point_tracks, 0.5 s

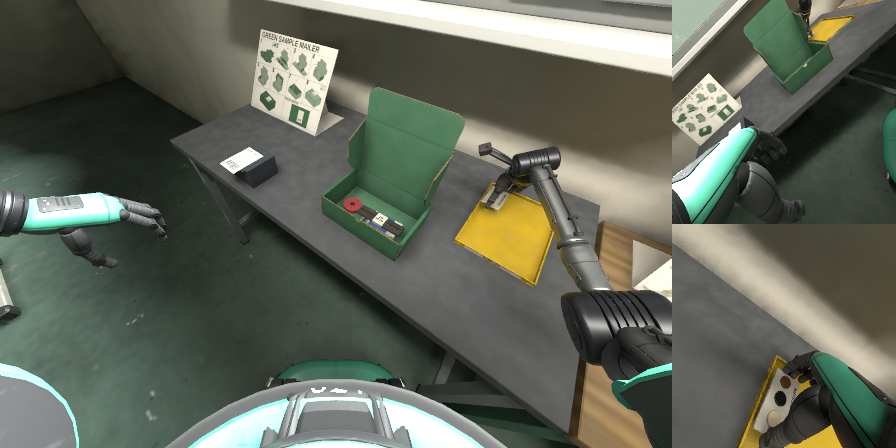R 490 -89 687, 2 59 81, 69 -59 42, 85, tips 15 -3 125, 21 97 126, 4 98 125, -13 97 121, -28 95 107. L -364 43 406, 0 61 79, -71 56 -43, 66, tips 15 -6 124, 21 -88 125, 4 -88 125, -13 -89 121, -27 -91 109. Base. Head 0 47. Camera 1306, 0 -60 -80
0: (520.2, 162.6, 0.590)
1: (487.7, 203.7, 0.665)
2: (501.2, 185.1, 0.709)
3: (0.015, -0.003, 0.125)
4: (0.021, 0.097, 0.126)
5: (0.004, 0.098, 0.125)
6: (-0.013, 0.097, 0.121)
7: (-0.028, 0.095, 0.107)
10: (73.2, 201.3, 0.311)
11: (107.3, 261.7, 0.388)
12: (159.4, 232.7, 0.425)
13: (0.015, -0.006, 0.124)
14: (0.021, -0.088, 0.125)
15: (0.004, -0.088, 0.125)
16: (-0.013, -0.089, 0.121)
17: (-0.027, -0.091, 0.109)
base: (0.000, 0.000, 0.000)
head: (0.000, 0.819)

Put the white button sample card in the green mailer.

0: (530.4, 153.6, 0.540)
1: (494.6, 197.5, 0.618)
2: (506.4, 180.5, 0.656)
3: (0.014, 0.018, 0.126)
4: (0.021, 0.085, 0.127)
5: (0.004, 0.092, 0.125)
6: (-0.012, 0.093, 0.123)
10: (73.3, 201.3, 0.311)
11: (107.3, 261.7, 0.388)
12: (159.5, 232.7, 0.425)
head: (0.000, 0.818)
